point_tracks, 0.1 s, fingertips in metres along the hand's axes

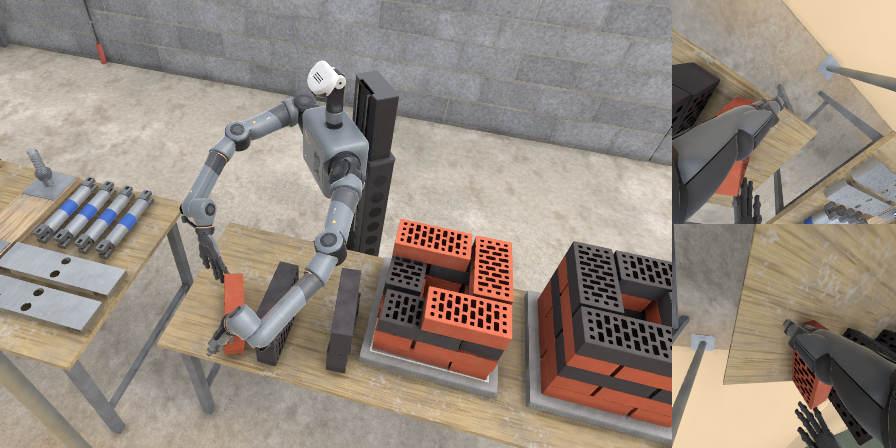R -480 168 1624, -36 87 -34, 55 50 68, 28, tips 58 103 74, 33 143 96, 6 153 102, -23 154 83. L -410 314 1426, -87 -20 45, -18 -73 -66, 28, tips 58 -103 74, 33 -143 96, 6 -153 101, -23 -157 77. Base. Camera 1455, 5 -69 -72
0: (211.9, 241.0, 1.665)
1: (190.9, 268.5, 1.608)
2: (201.3, 274.4, 1.640)
3 thumb: (0.058, 0.103, 0.074)
4 index: (0.033, 0.143, 0.096)
5 middle: (0.006, 0.153, 0.102)
6 ring: (-0.023, 0.154, 0.083)
10: (230.5, 338.5, 1.372)
11: (197.1, 321.7, 1.410)
12: (203.0, 331.0, 1.442)
13 thumb: (0.058, -0.103, 0.074)
14 index: (0.033, -0.143, 0.096)
15 middle: (0.006, -0.153, 0.101)
16 ring: (-0.023, -0.157, 0.077)
base: (0.000, 0.000, 0.000)

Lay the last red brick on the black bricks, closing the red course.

0: (213.8, 241.8, 1.646)
1: (189.7, 267.8, 1.590)
2: (200.5, 274.9, 1.617)
6 ring: (-0.021, 0.139, 0.100)
10: (229.9, 332.9, 1.378)
11: (195.0, 316.8, 1.408)
12: (201.2, 324.7, 1.444)
14 index: (0.033, -0.142, 0.097)
15 middle: (0.006, -0.153, 0.102)
16 ring: (-0.021, -0.138, 0.104)
base: (0.000, 0.000, 0.001)
